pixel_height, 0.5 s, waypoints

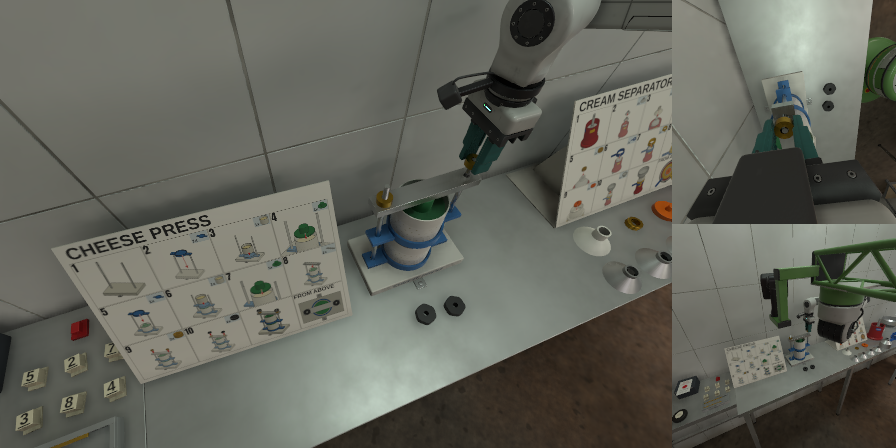R 236 388 393, 0 100 0, 35 0 -94, 27. Base. Camera 668, 0 83 56, 100 0 0

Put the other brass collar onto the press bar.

R473162272500500501474 B500499500
